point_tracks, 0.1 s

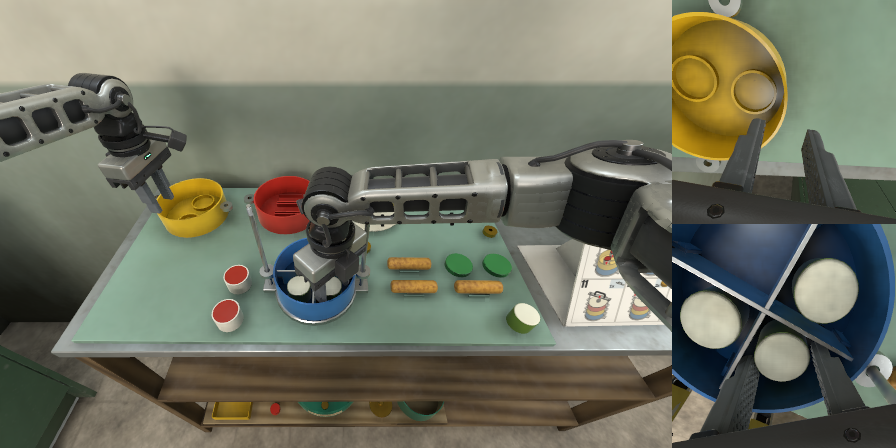R -6 112 522, 1 70 72, 72 -50 48, 45. L -355 -48 595, 0 70 72, -17 71 -68, 32. Base. Head 0 46. Camera 518, 0 -69 -72
0: (330.2, 241.9, 0.436)
1: (317.9, 297.2, 0.506)
2: (344.3, 275.3, 0.537)
10: (130.2, 147.1, 0.509)
11: (152.0, 207.9, 0.577)
12: (167.0, 191.1, 0.613)
base: (0.000, 0.000, 0.000)
head: (-0.001, 0.803)

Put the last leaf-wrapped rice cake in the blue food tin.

0: (330.0, 232.1, 0.420)
1: (317.3, 290.4, 0.490)
2: (344.6, 268.2, 0.521)
